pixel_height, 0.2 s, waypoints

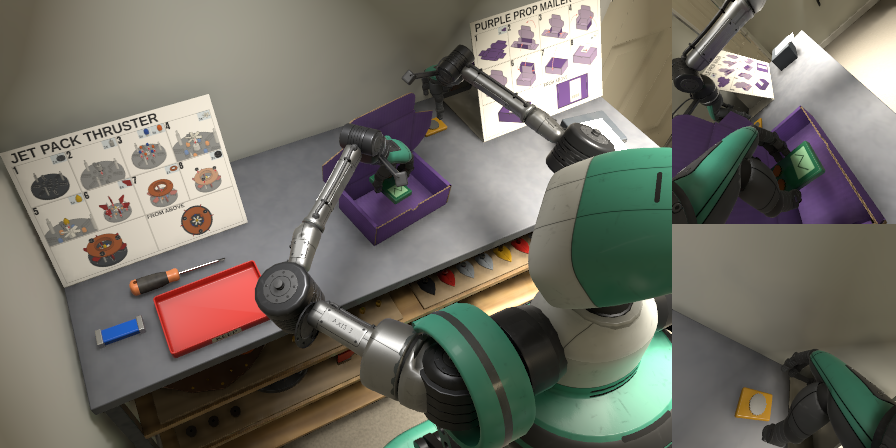R 261 949 1130, 13 99 3, -17 0 98, 79, tips 14 0 124, 24 94 125, 6 93 125, -10 40 66, -21 39 59. L 129 929 840, -8 99 10, -78 0 -62, 45, tips 15 -14 124, 24 -74 125, 6 -74 125, -10 -43 56, -22 -41 51. Base. Camera 1035, 1 79 61, 100 -1 0

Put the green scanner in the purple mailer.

R433101085500500500499t500501500i500500500m500500500r500500500l500500500 L405169106501505500485t501484498i499511498m500507498r500500500l500500500
